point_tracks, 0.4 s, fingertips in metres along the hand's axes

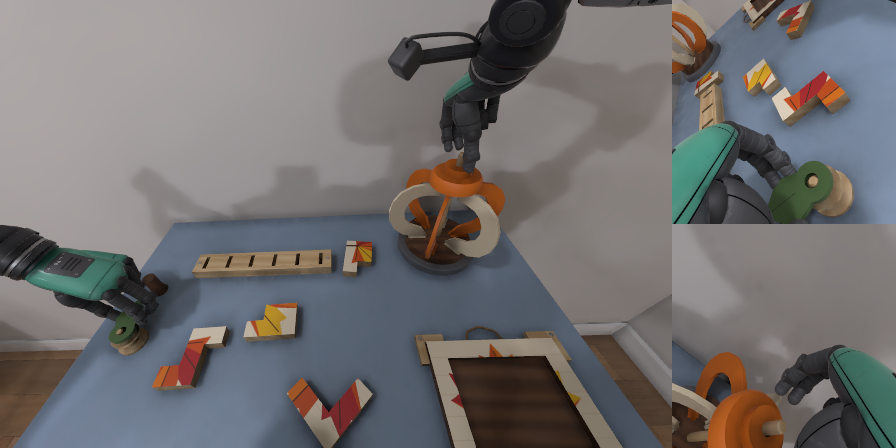R 200 -114 391, 28 71 65, 3 -68 73, 55, tips 15 11 124, 23 81 126, 6 81 126, -10 40 62, -22 39 57. L -348 152 410, 7 73 68, -100 6 4, 32, tips 15 -23 124, 24 -70 125, 6 -71 125, -10 -40 60, -21 -39 54. Base. Head 12 28. Camera 412, -5 -74 -67
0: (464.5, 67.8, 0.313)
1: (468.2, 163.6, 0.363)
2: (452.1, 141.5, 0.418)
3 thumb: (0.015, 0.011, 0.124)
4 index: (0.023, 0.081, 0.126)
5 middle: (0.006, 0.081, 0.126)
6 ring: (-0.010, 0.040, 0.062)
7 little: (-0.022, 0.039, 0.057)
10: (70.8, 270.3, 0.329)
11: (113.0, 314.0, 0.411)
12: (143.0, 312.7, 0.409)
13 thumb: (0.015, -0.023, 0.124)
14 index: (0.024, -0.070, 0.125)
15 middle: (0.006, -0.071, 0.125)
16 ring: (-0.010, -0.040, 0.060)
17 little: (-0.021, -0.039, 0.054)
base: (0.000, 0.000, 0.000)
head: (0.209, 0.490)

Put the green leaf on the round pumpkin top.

0: (532.6, 39.8, 0.254)
1: (523.7, 155.6, 0.314)
2: (490.1, 129.1, 0.366)
4 index: (0.023, 0.082, 0.126)
6 ring: (-0.010, 0.040, 0.065)
7 little: (-0.021, 0.039, 0.059)
10: (80.2, 251.3, 0.315)
11: (126.1, 300.6, 0.397)
12: (148.7, 299.0, 0.396)
13 thumb: (0.016, -0.039, 0.121)
14 index: (0.023, -0.063, 0.123)
15 middle: (0.006, -0.063, 0.122)
16 ring: (-0.010, -0.041, 0.057)
17 little: (-0.021, -0.040, 0.052)
